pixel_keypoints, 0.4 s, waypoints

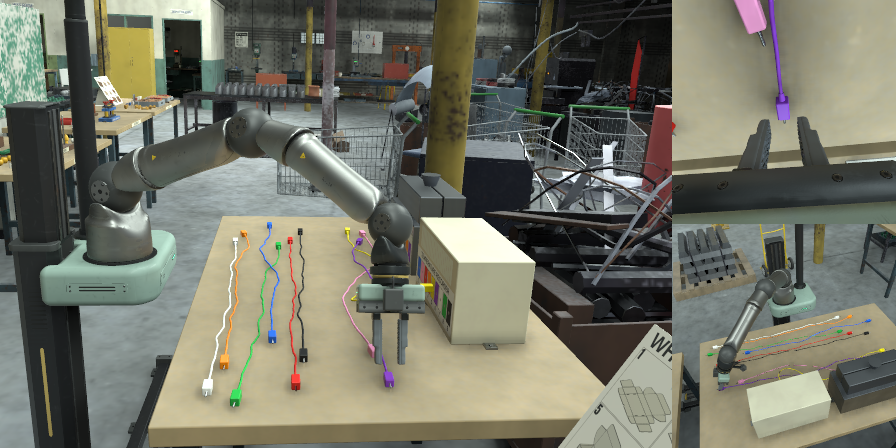R 90 223 1024, -2 99 -12, 100 2 6, 28. Base. Camera 533, 3 -96 -27

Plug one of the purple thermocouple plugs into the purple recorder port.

R552610506537717506565717506 B500500500
